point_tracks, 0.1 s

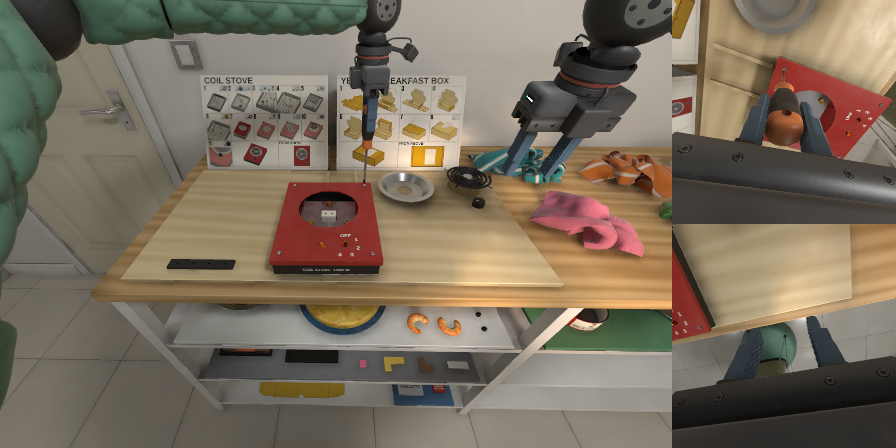R 305 -90 422, 1 65 76, 100 1 -2, 50. L 76 -234 617, 2 75 66, 11 66 -75, 32. Base. Camera 475, 0 -75 -66
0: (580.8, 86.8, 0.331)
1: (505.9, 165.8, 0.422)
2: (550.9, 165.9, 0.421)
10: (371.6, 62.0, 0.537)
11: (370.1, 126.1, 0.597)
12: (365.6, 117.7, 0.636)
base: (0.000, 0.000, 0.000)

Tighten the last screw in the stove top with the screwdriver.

10: (372.0, 61.8, 0.536)
11: (374.0, 124.4, 0.603)
12: (361.9, 118.7, 0.630)
